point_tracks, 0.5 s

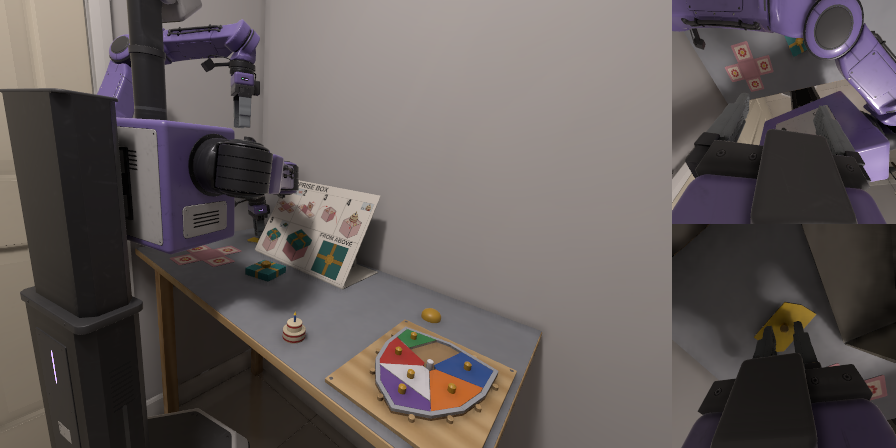R -306 38 1244, 2 95 30, 52 25 -82, 28. L -264 -282 865, -8 97 24, 42 25 -87, 94. Base. Camera 399, 8 -97 -24
0: (255.9, 203.5, 1.208)
1: (257.0, 230.9, 1.263)
2: (260.8, 234.1, 1.224)
10: (241.1, 75.7, 0.836)
11: (244.0, 121.5, 0.815)
12: (237.9, 122.8, 0.915)
base: (0.000, 0.000, 0.000)

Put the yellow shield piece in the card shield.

0: (255.9, 207.1, 1.211)
1: (257.0, 234.3, 1.267)
2: (260.9, 237.6, 1.228)
10: (241.1, 75.8, 0.836)
11: (244.1, 121.5, 0.815)
12: (237.9, 122.8, 0.915)
